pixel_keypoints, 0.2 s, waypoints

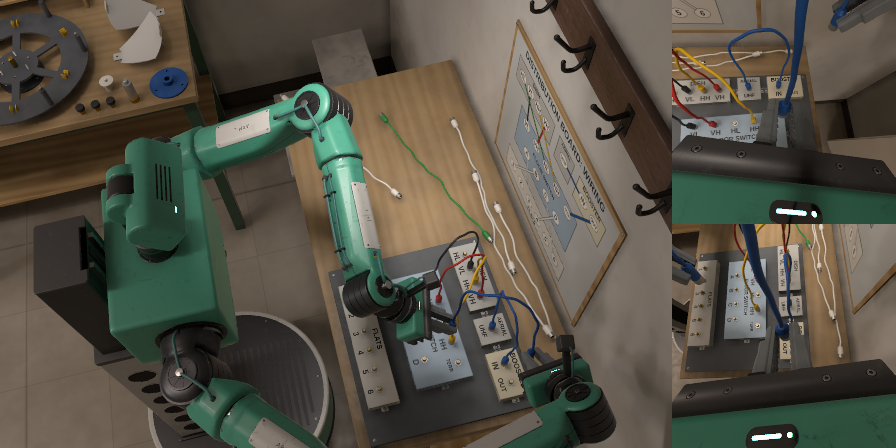R 364 245 1294, -13 -24 96, 94 -33 5, 13. L 215 191 1339, 76 34 56, -2 87 -50, 13. Base. Camera 1542, -9 -49 -87

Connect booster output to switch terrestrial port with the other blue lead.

R705754577676708569686704569 L578645566621674562621660557 B500499500
